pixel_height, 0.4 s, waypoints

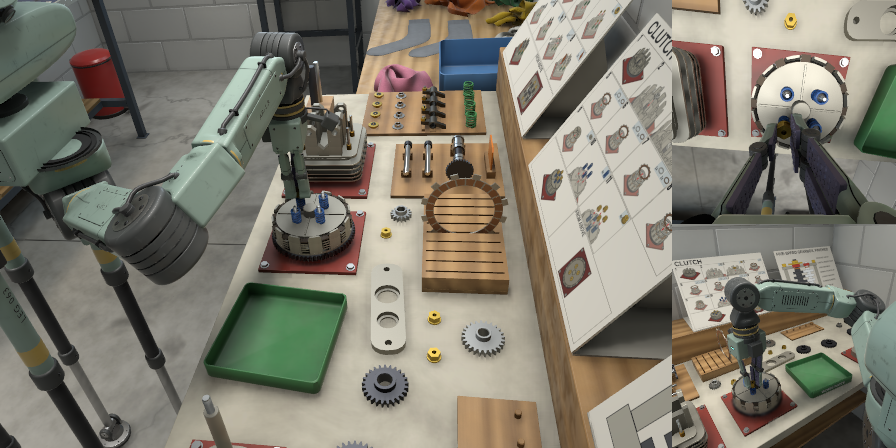R -121 574 866, 0 100 0, -5 0 -100, 16. Base. Camera 691, -6 61 79, 100 9 0

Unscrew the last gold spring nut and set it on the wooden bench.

R297184117500393500484 B500500500
